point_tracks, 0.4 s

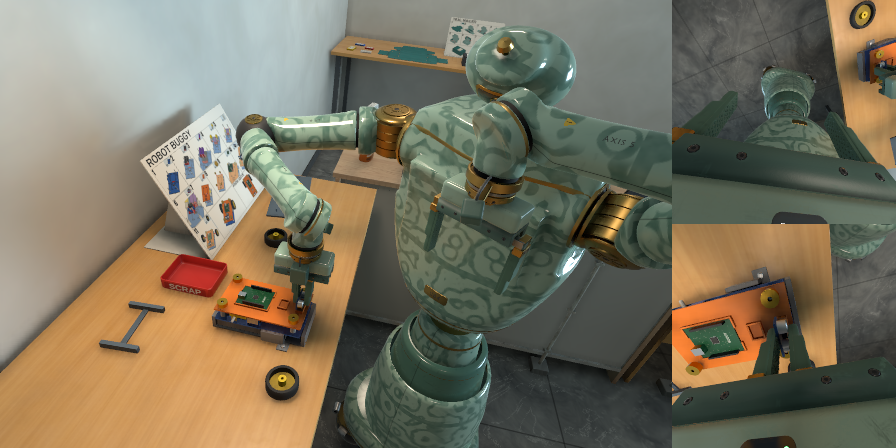R -71 154 867, -9 81 57, 97 20 -13, 13. L 189 57 607, -9 81 57, -70 -46 55, 110. Base. Camera 728, 9 -81 -57
0: (304.1, 252.1, 0.799)
1: (293.8, 294.5, 0.870)
2: (308.8, 298.0, 0.865)
10: (487.7, 191.5, 0.538)
11: (427.2, 240.1, 0.643)
12: (504.1, 285.5, 0.571)
base: (0.000, 0.000, 0.000)

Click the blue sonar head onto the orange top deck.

0: (304.3, 252.8, 0.801)
1: (296.8, 295.7, 0.871)
2: (305.9, 297.9, 0.869)
